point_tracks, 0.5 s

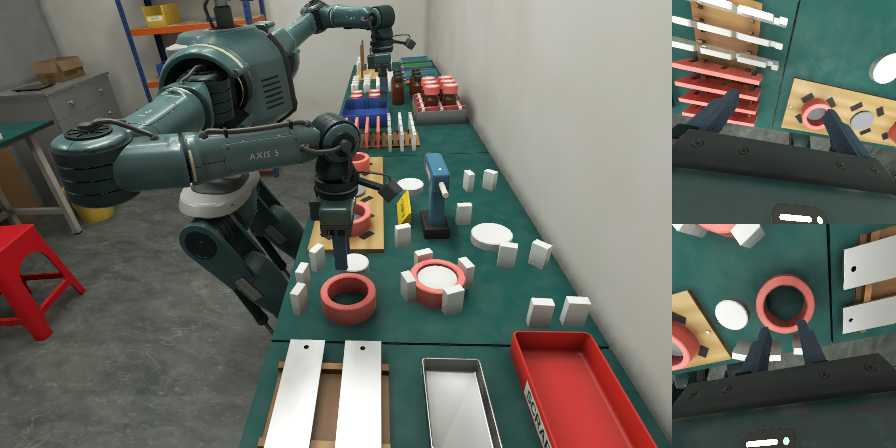R 11 53 672, 7 85 52, -11 53 -84, 35. L 148 -405 1214, 10 85 51, -10 52 -85, 110. Base. Camera 513, -8 -85 -52
0: (337.0, 191.5, 0.609)
1: (343.0, 244.6, 0.695)
2: (340.0, 263.6, 0.649)
10: (381.4, 50.5, 1.152)
11: (382.8, 97.5, 1.158)
12: (382.8, 87.6, 1.269)
base: (0.000, 0.000, 0.000)

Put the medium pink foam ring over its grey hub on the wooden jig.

0: (337.5, 197.6, 0.611)
1: (343.6, 250.1, 0.696)
2: (340.8, 269.3, 0.650)
10: (381.5, 50.6, 1.153)
11: (382.9, 97.5, 1.159)
12: (382.8, 87.6, 1.269)
